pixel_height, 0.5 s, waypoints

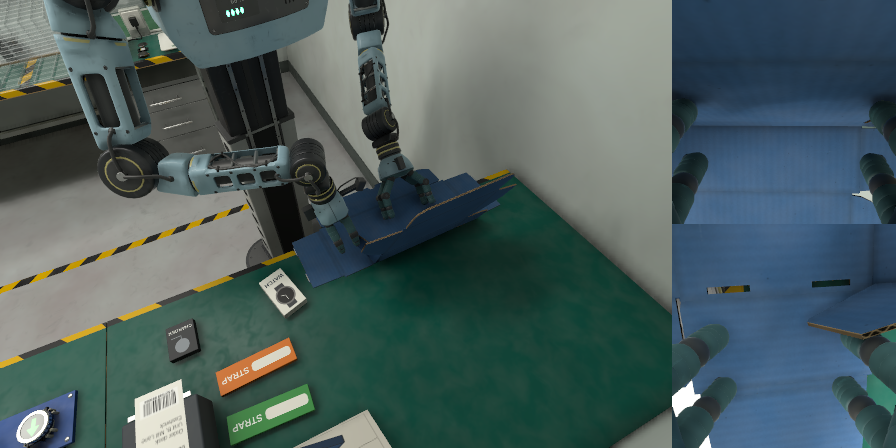R -15 608 439, 25 97 -3, 38 -13 -92, 63, tips 19 -39 131, 19 40 131, -19 39 131, -19 -39 131. L 154 630 533, 31 61 -73, 92 0 39, 98, tips 18 57 131, 19 -58 131, -19 -57 131, -19 57 131. Base. Camera 659, -4 79 61, 100 5 0

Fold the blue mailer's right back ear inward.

R373237048499500497497t500500500i500497500m500500500r500500500 L407207024500499500485t501497501i500508502m500500500r500501500 B500500500
